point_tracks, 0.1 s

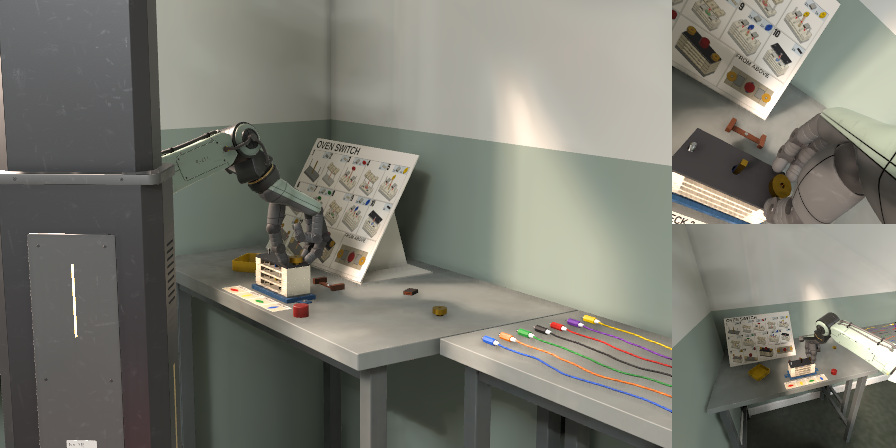R -80 61 2107, 0 98 19, 92 -8 39, 31, tips 20 31 149, 31 81 150, 8 81 150, -13 49 80. Base. Camera 545, 0 -98 -19
0: (294.0, 194.1, 2.085)
1: (282.6, 254.9, 2.097)
2: (306.4, 252.6, 2.117)
3: (0.020, 0.031, 0.149)
4: (0.031, 0.081, 0.150)
5: (0.008, 0.081, 0.150)
6: (-0.013, 0.049, 0.080)
base: (0.000, 0.000, 0.000)

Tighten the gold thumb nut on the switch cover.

0: (294.3, 194.2, 2.084)
1: (284.1, 255.5, 2.092)
2: (305.4, 252.2, 2.121)
5: (0.008, 0.080, 0.150)
6: (-0.013, 0.049, 0.079)
